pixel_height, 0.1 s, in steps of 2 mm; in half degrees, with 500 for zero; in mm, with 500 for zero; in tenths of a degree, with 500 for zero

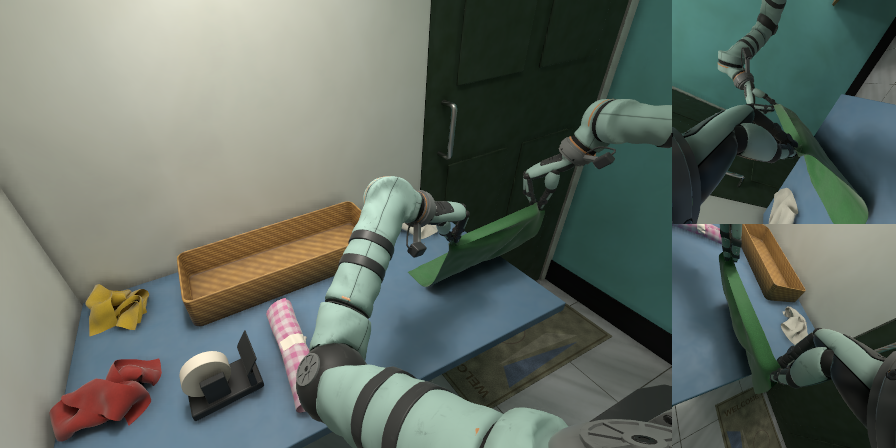R 401 428 658, 2 99 -14, -84 9 54, 0, tips 13 33 105, 18 41 105, 3 36 104. L 199 428 564, 25 92 30, -91 33 -25, 0, tips 12 -35 105, 19 -40 105, 5 -38 105. Base. Camera 1370, -5 56 83, 100 8 0

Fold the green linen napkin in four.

R541210467498499498500t502523490i498485492m501496498 L458244467497502498500t503478490i497513494m499507496 B500500500
